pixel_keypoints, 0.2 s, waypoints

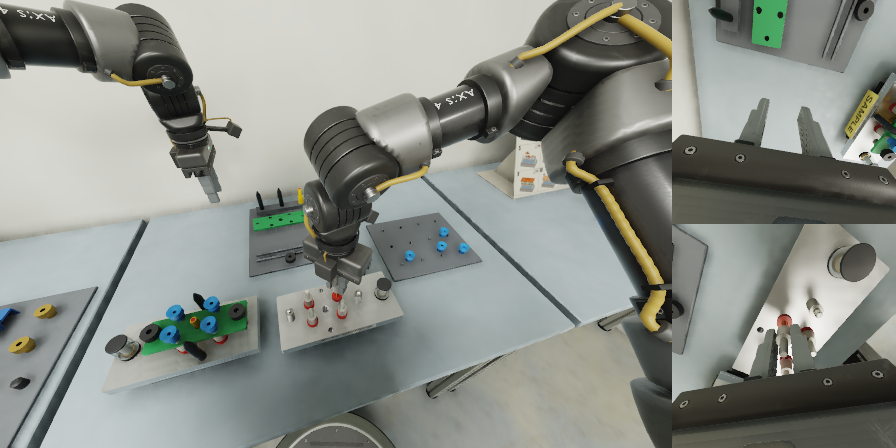R 1 121 447, 0 73 68, 86 35 -38, 17. L -289 -76 535, 0 73 68, 27 65 -71, 36. Base. Head 1 43. Camera 1353, 0 -73 -68

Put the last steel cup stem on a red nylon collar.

R500529498495586492504592506 L357378498 B500500500 E499500
